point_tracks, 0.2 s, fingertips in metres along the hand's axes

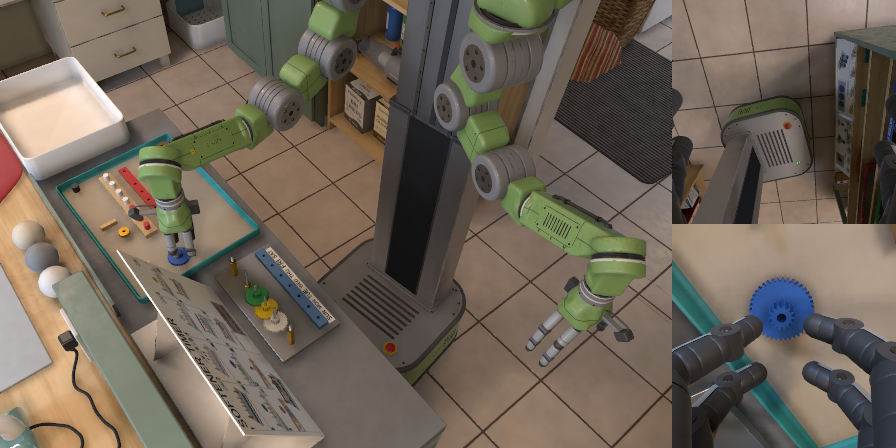R -345 46 1357, -2 63 77, -21 -76 61, 26, tips 18 -21 146, 18 21 147, -18 21 146, -18 -20 147. L 441 213 1146, -2 63 77, -86 38 -34, 126, tips 18 74 147, 18 -74 147, -18 -74 147, -18 74 147. Base. Camera 1135, 2 -63 -77
0: (172.5, 208.7, 1.264)
1: (183.1, 251.2, 1.343)
2: (182.1, 235.5, 1.371)
3 thumb: (0.018, -0.021, 0.146)
4 index: (0.018, 0.021, 0.147)
5 middle: (-0.018, 0.021, 0.146)
6 ring: (-0.018, -0.020, 0.147)
10: (588.0, 301.1, 1.053)
11: (537.4, 351.8, 1.121)
12: (593.4, 317.9, 1.171)
13 thumb: (0.018, 0.074, 0.147)
14 index: (0.018, -0.074, 0.147)
15 middle: (-0.018, -0.074, 0.147)
16 ring: (-0.018, 0.074, 0.147)
base: (0.000, 0.000, 0.000)

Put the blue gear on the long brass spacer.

0: (173.9, 210.9, 1.269)
1: (184.2, 253.3, 1.348)
2: (183.0, 237.4, 1.376)
4 index: (0.018, 0.021, 0.146)
5 middle: (-0.018, 0.021, 0.147)
6 ring: (-0.018, -0.020, 0.146)
10: (588.2, 301.3, 1.053)
11: (537.6, 352.0, 1.121)
12: (593.6, 318.0, 1.171)
